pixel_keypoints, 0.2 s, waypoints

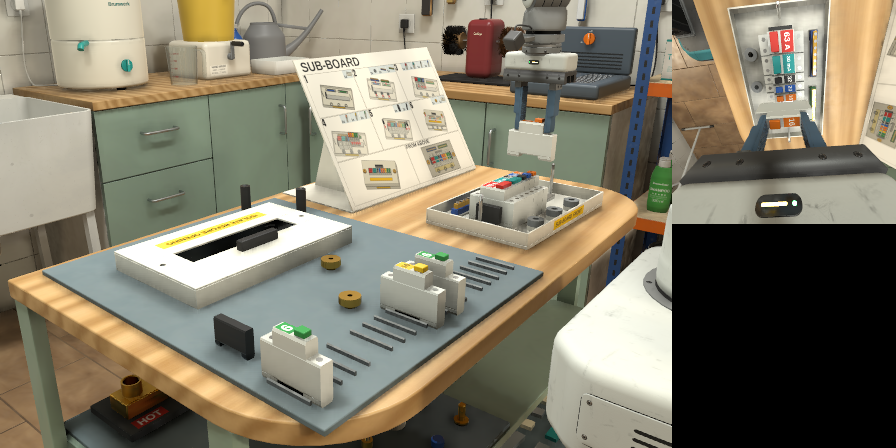R 348 -175 1109, 1 95 33, -74 -21 64, 44. Base. Camera 373, -1 -94 -34

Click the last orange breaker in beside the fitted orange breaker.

R703252511710359514682352508 B500500500
